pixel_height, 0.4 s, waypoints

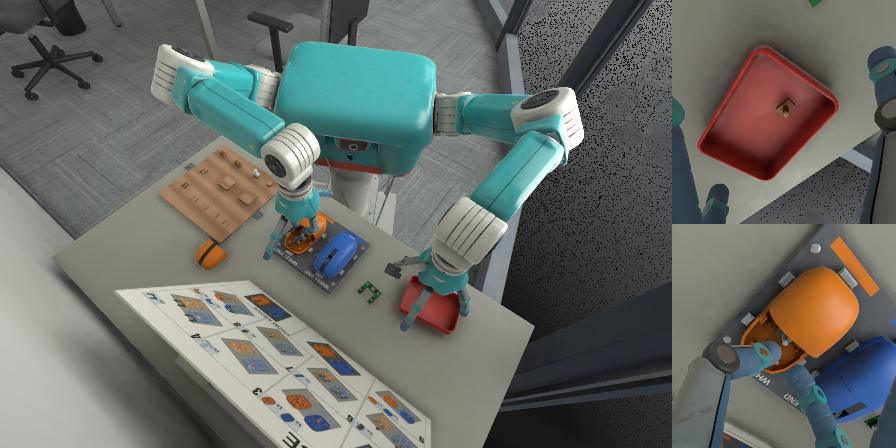R -62 582 362, 0 100 0, 79 0 -61, 11, tips 0 -12 123, 96 0 108, 0 12 123, -96 0 108. L 187 584 228, 1 100 1, -80 0 61, 126, tips 0 73 123, 93 0 111, 0 -72 124, -96 0 108. Base. Camera 644, 2 84 53, 100 -2 0

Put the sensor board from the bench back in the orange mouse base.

R277228064500499500549t500473500i499500501m500527500r499500500 L405286055500500500477t500484500i504500496m500516500r500500500 B499500500
